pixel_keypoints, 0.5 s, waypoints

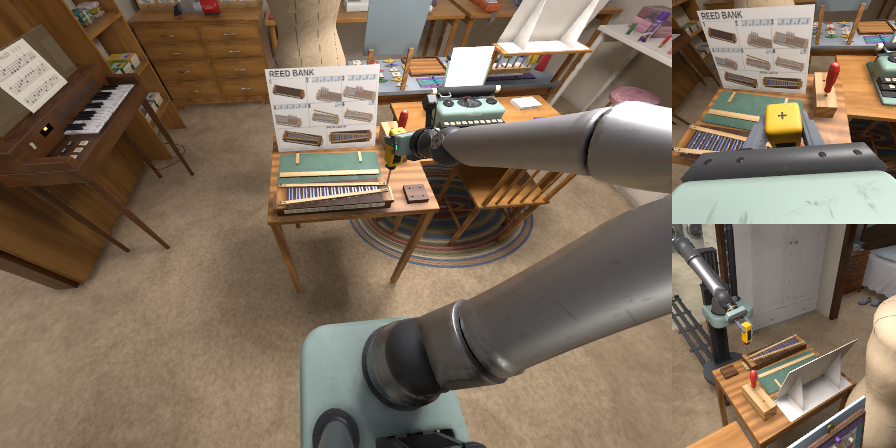R 172 -245 693, -27 -39 88, 95 -26 18, 42. Camera 1447, 0 -57 -82

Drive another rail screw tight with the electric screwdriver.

R582381511551377512565372507
